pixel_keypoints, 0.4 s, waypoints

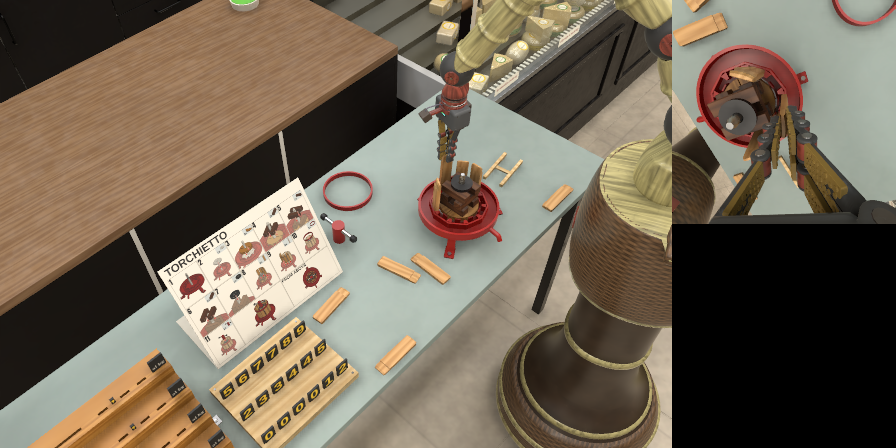R 303 -189 1721, 6 64 76, -44 -67 60, 7. Base. Camera 1415, -5 -65 -76

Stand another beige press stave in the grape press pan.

R616349502614403503610396500 B500500500
